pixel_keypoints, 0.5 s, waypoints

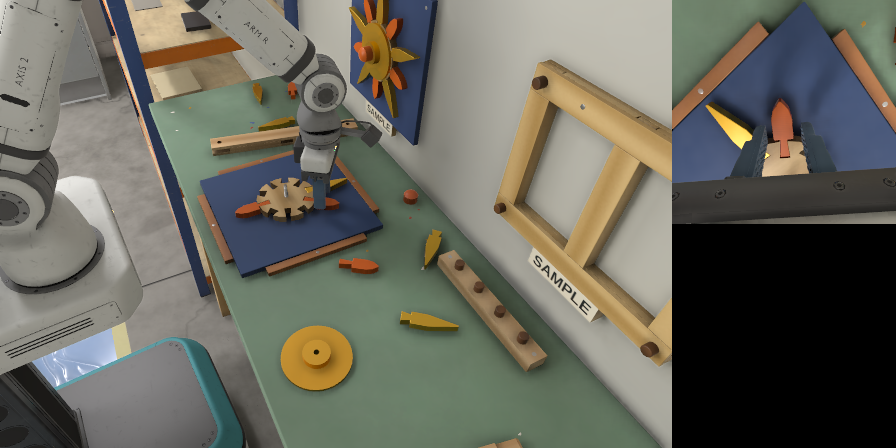R -25 -55 906, 0 71 70, -17 69 -70, 35. Camera 639, 0 -71 -70

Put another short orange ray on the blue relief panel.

R504394417506463427500496424
